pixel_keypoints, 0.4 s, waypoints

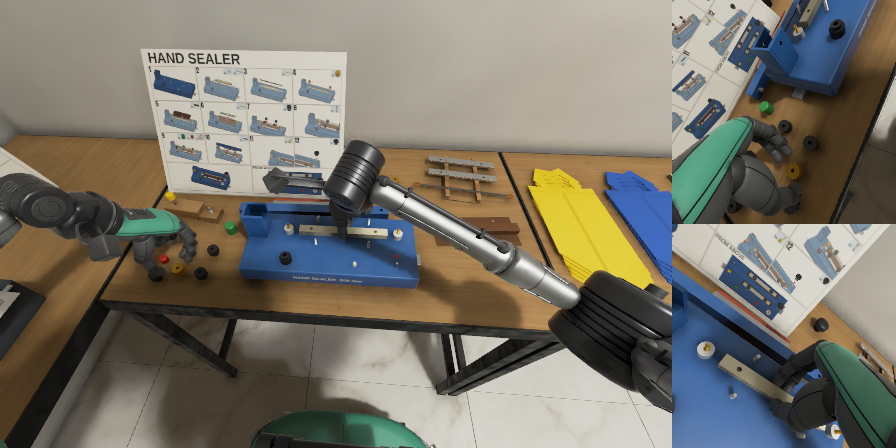R 13 7 543, 0 71 71, 7 -71 71, 12, tips 15 33 124, 23 60 125, 6 60 125, -10 43 55, -22 42 51. L -301 71 524, -11 74 67, -58 50 -64, 33, tips 15 -23 124, 23 -71 125, 6 -71 125, -10 -40 66, -22 -39 59. Base. Head 4 43. Camera 495, -1 -62 -79

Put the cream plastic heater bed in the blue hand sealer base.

R508416475507507474507486483t500499499i500501500m500501500r500499500l501499501 L316481500321569497351542503t500500500i500500500m500499500r500500500l500500500 B500500500
